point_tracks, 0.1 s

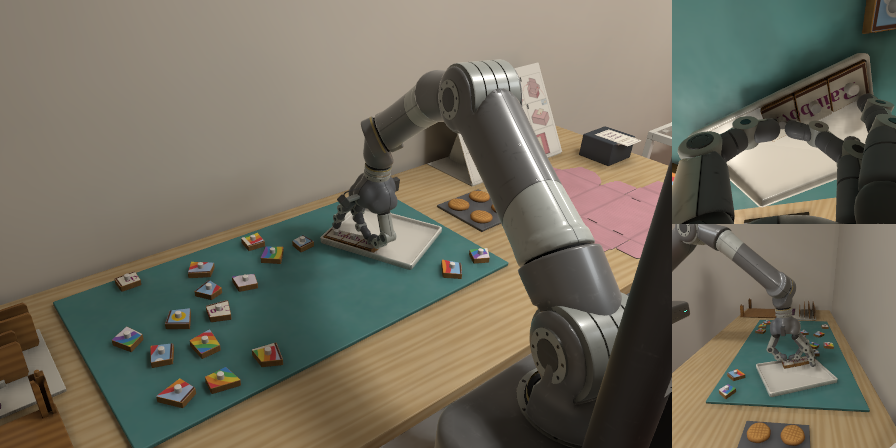R 79 35 1448, -7 81 58, -55 -52 66, 4, tips 0 -17 158, 30 95 176, 0 11 161, -30 94 176. Base. Camera 806, 0 -86 -51
0: (373.5, 195.5, 1.379)
1: (371.3, 240.4, 1.440)
2: (365.3, 234.9, 1.456)
3: (0.000, -0.017, 0.158)
4: (0.030, 0.095, 0.176)
5: (0.000, 0.011, 0.161)
6: (-0.030, 0.094, 0.176)
base: (0.000, 0.000, 0.000)

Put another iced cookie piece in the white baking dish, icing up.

0: (374.1, 195.8, 1.376)
1: (371.5, 240.3, 1.439)
2: (365.6, 234.7, 1.455)
3: (0.000, -0.018, 0.158)
4: (0.030, 0.094, 0.177)
5: (0.000, 0.012, 0.161)
